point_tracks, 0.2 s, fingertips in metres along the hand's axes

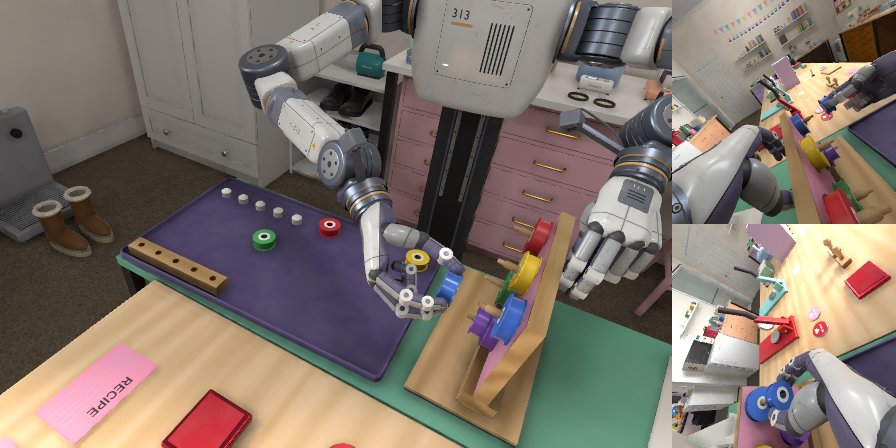R 131 74 531, 85 42 -31, -51 81 -30, 35, tips 15 21 124, 24 71 126, 6 72 125, -10 43 56, -22 42 51. L 296 68 555, -31 85 42, 43 -27 86, 46, tips 15 -16 124, 23 -77 125, 7 -77 125, -10 -40 66, -21 -39 59. Base. Camera 535, 6 -79 -60
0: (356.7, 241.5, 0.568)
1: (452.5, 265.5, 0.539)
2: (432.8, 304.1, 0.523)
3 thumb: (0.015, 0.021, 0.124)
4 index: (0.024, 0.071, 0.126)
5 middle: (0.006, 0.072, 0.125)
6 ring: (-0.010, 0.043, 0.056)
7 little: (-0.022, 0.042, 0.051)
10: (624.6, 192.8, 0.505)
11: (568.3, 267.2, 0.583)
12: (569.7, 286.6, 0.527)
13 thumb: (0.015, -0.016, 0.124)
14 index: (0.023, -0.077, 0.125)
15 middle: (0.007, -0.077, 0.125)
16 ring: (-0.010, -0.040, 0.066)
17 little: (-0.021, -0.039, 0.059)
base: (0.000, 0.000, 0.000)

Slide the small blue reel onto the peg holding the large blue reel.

0: (363.7, 246.8, 0.567)
1: (457.4, 276.2, 0.536)
2: (443.2, 304.5, 0.523)
3 thumb: (0.016, 0.033, 0.122)
4 index: (0.023, 0.065, 0.124)
5 middle: (0.006, 0.066, 0.124)
10: (624.2, 192.3, 0.505)
11: (567.9, 266.8, 0.584)
12: (569.3, 286.0, 0.527)
13 thumb: (0.015, -0.015, 0.125)
14 index: (0.023, -0.078, 0.126)
